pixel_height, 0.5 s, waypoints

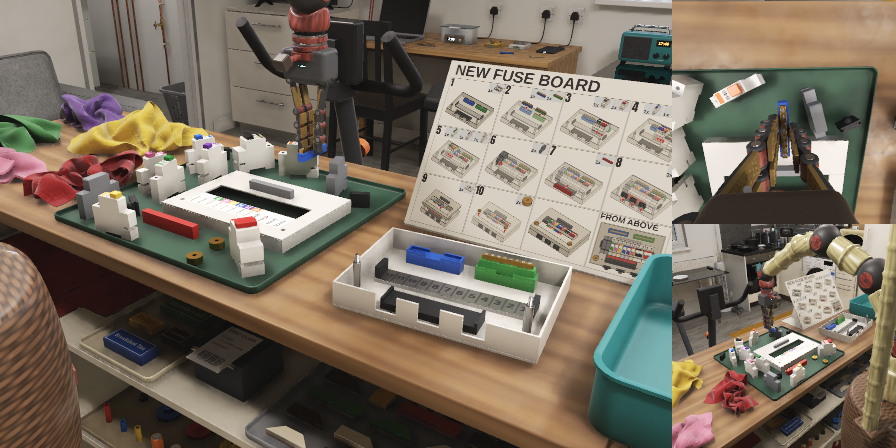R -47 378 1200, 0 100 0, 84 0 -54, 13. Base. Camera 480, 0 42 91, 100 0 0

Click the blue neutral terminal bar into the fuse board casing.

R350149125500561500494 B500501500
